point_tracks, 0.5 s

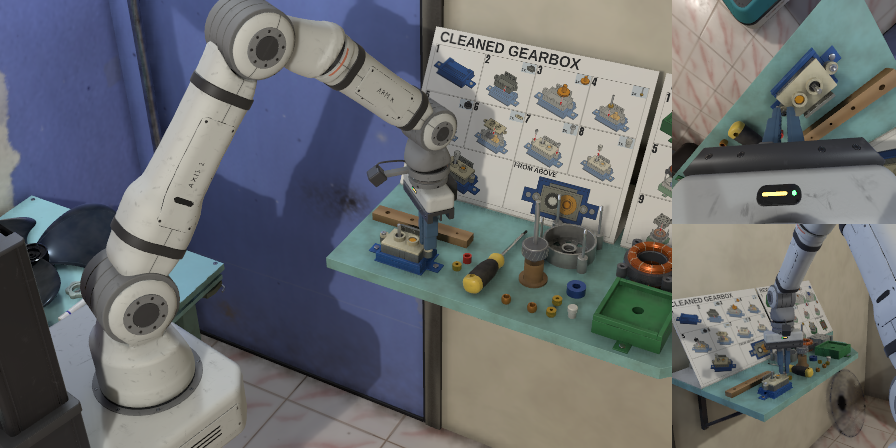R 155 26 1770, 5 82 58, -30 -54 79, 8. Camera 1108, -5 -81 -58
0: (427.3, 178.6, 1.701)
1: (430.2, 243.1, 1.759)
2: (424.1, 234.1, 1.781)

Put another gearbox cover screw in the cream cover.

0: (427.3, 180.4, 1.703)
1: (428.9, 243.6, 1.764)
2: (425.5, 236.7, 1.780)
